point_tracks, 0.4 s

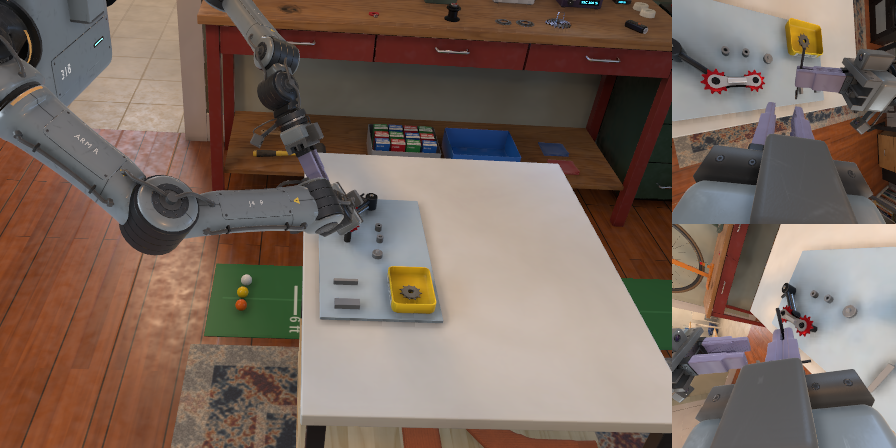R 22 -39 1476, 16 -9 98, 54 84 -1, 3. L -36 -95 1505, 42 90 10, -23 21 -95, 25. Base. Camera 984, 7 -81 -59
0: (336.5, 208.6, 1.359)
1: (342.5, 199.7, 1.477)
2: (348.5, 209.0, 1.476)
10: (294.6, 127.5, 1.493)
11: (315.4, 180.2, 1.483)
12: (320.8, 177.1, 1.526)
base: (0.000, 0.000, 0.000)

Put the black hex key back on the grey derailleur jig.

0: (347.9, 209.7, 1.339)
1: (338.4, 226.5, 1.454)
2: (346.5, 231.8, 1.452)
10: (299.4, 99.7, 1.522)
11: (305.9, 155.4, 1.547)
12: (311.8, 149.0, 1.587)
